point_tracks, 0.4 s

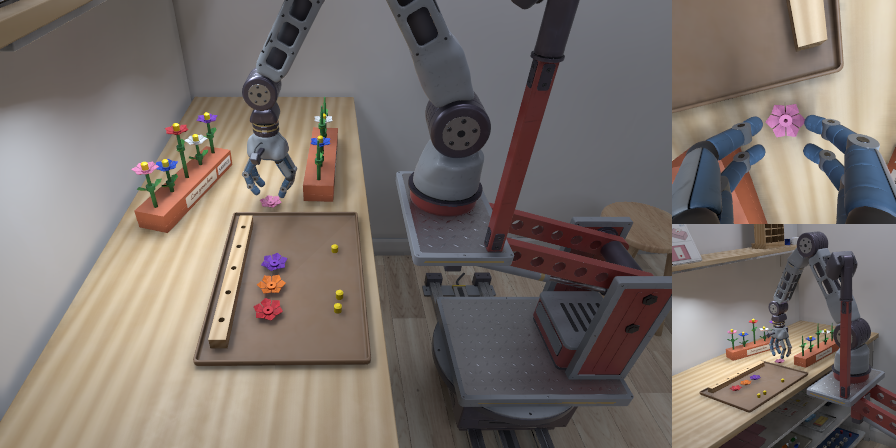R -160 -91 1126, -1 79 61, -98 -13 15, 46, tips 18 -31 147, 18 31 146, -18 31 146, -18 -31 147. Base. Camera 658, 1 -80 -60
0: (266.4, 142.4, 1.052)
1: (283.2, 187.6, 1.121)
2: (257.7, 184.6, 1.130)
3: (0.018, -0.031, 0.147)
4: (0.018, 0.031, 0.146)
5: (-0.018, 0.031, 0.146)
6: (-0.018, -0.031, 0.147)
base: (0.000, 0.000, 0.000)

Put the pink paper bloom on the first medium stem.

0: (265.2, 149.2, 1.059)
1: (282.3, 193.8, 1.126)
2: (257.0, 191.0, 1.136)
5: (-0.018, 0.030, 0.146)
